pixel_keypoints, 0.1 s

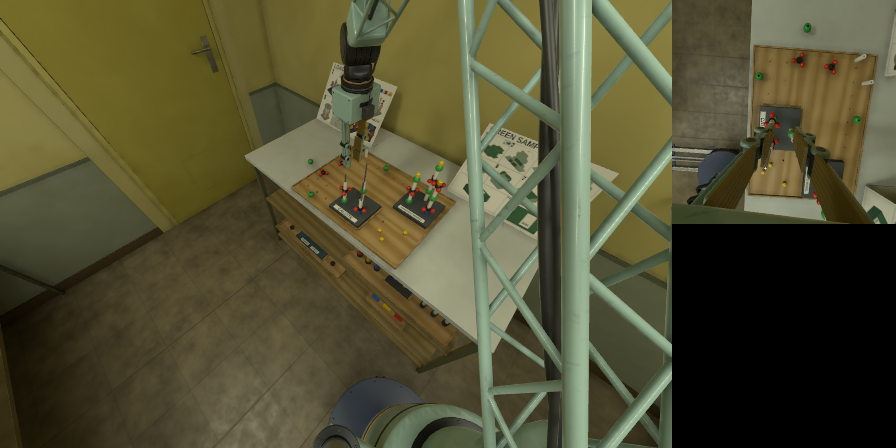R 58 -237 859, 0 59 80, 74 -54 40, 39. Base. Camera 784, 0 -60 -80

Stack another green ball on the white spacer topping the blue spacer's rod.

R528341531518392530531384525 B500500500
